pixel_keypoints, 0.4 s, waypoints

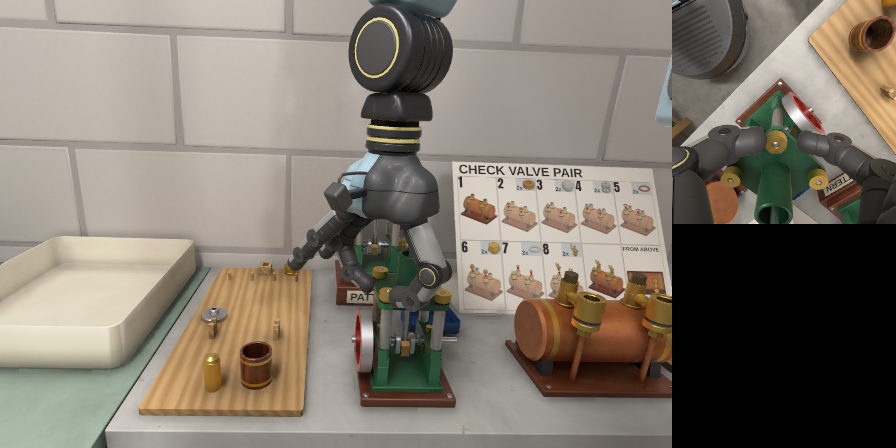R 55 87 502, -5 95 29, -72 -24 65, 27, tips 0 -28 159, 30 124 157, 0 22 160, -30 125 156. Base. Camera 376, 4 -96 -29

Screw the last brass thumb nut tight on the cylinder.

R573466504577614508549596502t500503499i500500500m500500500 B500500501
